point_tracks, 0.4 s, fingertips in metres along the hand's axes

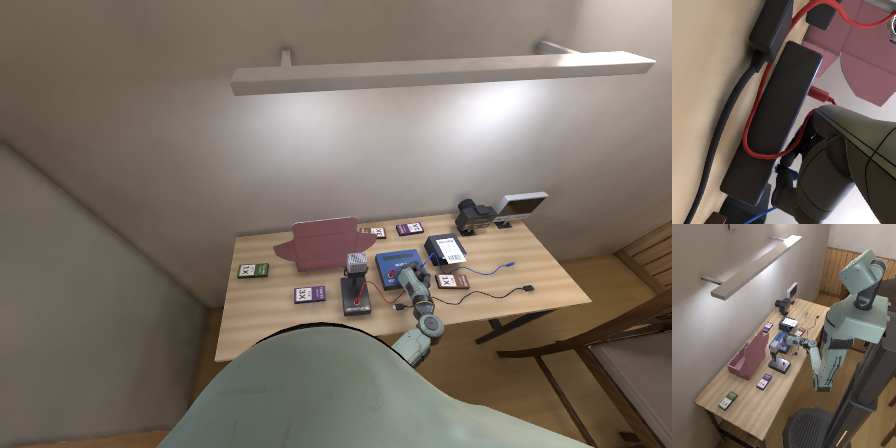R 331 174 882, 64 -39 66, -74 -53 40, 0, tips 21 42 129, 24 66 132, 8 54 76, -14 52 68. Base. Camera 852, 0 -64 -77
0: (405.9, 284.7, 0.802)
1: (421.3, 268.7, 0.878)
2: (416.8, 265.6, 0.886)
3 thumb: (0.021, 0.042, 0.129)
4 index: (0.024, 0.066, 0.132)
5 middle: (0.008, 0.054, 0.076)
6 ring: (-0.014, 0.052, 0.068)
base: (0.000, 0.000, 0.000)

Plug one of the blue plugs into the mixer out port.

0: (405.9, 284.3, 0.802)
1: (421.3, 268.4, 0.878)
2: (416.7, 265.2, 0.886)
3 thumb: (0.022, 0.047, 0.126)
4 index: (0.025, 0.063, 0.128)
5 middle: (0.008, 0.053, 0.081)
6 ring: (-0.014, 0.050, 0.073)
